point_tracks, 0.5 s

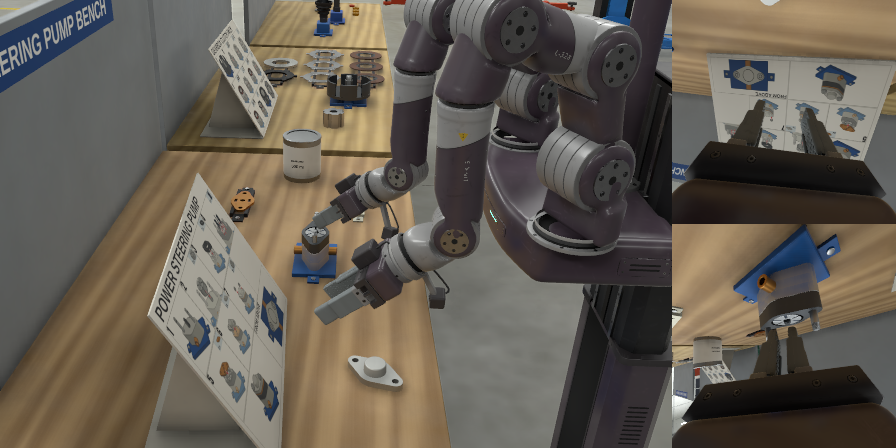R -24 -11 1373, -67 37 65, -52 39 -76, 14. L -8 116 1029, -76 49 43, -20 45 -87, 52. Base. Camera 729, 2 -89 -46
0: (364.9, 193.3, 1.296)
1: (327.4, 214.3, 1.386)
2: (318.3, 220.8, 1.360)
10: (393.8, 263.4, 0.977)
11: (324.6, 314.5, 0.998)
12: (334.6, 288.0, 1.060)
base: (0.000, 0.000, 0.000)

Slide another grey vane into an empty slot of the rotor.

0: (373.8, 161.9, 1.332)
1: (343.8, 181.6, 1.434)
2: (332.4, 186.3, 1.412)
10: (393.9, 263.1, 0.978)
11: (324.7, 314.1, 0.998)
12: (334.7, 287.7, 1.061)
